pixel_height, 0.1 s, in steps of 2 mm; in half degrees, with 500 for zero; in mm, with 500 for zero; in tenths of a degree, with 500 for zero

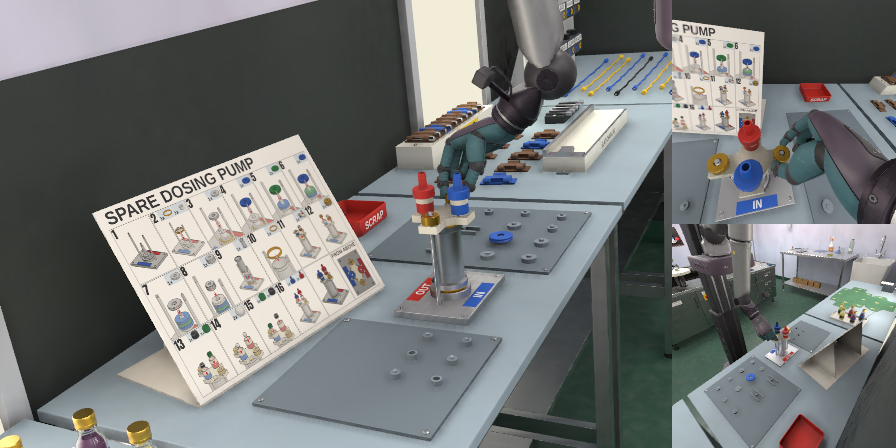R 135 404 1261, -40 88 -26, -54 0 84, 14, tips 15 26 125, 15 66 126, 6 43 73, -10 40 65, -21 39 58. Base. Camera 1369, -4 32 95, 99 13 0

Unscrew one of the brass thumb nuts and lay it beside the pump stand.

R454191483501551499495t500504499i500498499m500500501r500500501l500500501
